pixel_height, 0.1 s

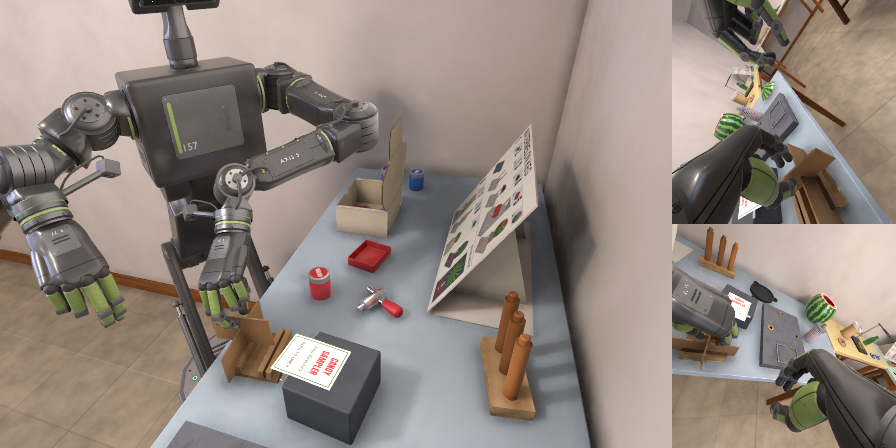R -354 391 446, 0 100 1, 69 1 -72, 22, tips 15 28 125, 24 65 126, 7 65 125, -10 40 66, -21 39 60. L -194 477 517, 24 95 -18, 32 9 94, 22, tips 15 -28 124, 24 -65 125, 6 -65 125, -10 -40 66, -21 -39 59. Base. Camera 571, -3 51 86, 100 5 0

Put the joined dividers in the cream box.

R131311167500488500499t500500500i500500500m500500500r500500500l499500500 L234297130500500499501t500501500i501499500m500500500l500500500 B500500500
